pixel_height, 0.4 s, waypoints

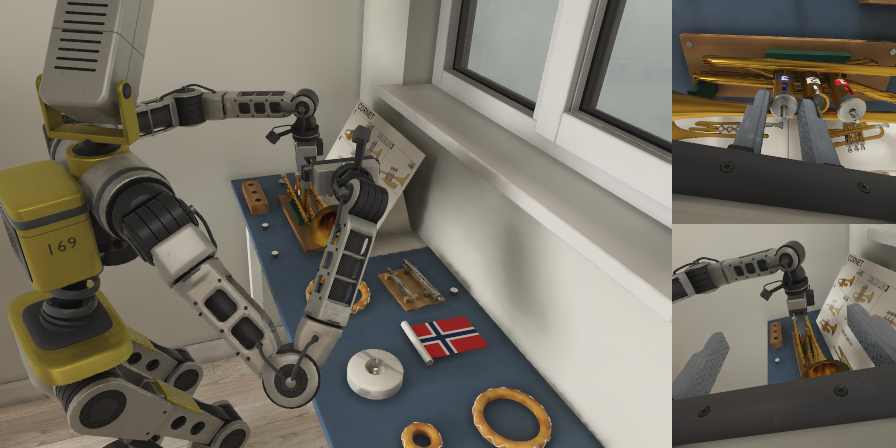R 0 415 933, -26 7 96, 97 -2 26, 110. L -65 629 1256, 0 100 0, -14 0 99, 28. Base. Camera 763, 1 52 86, 100 -2 0

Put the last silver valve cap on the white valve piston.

R329156348500500500500 L302166168498478502500 B500500500
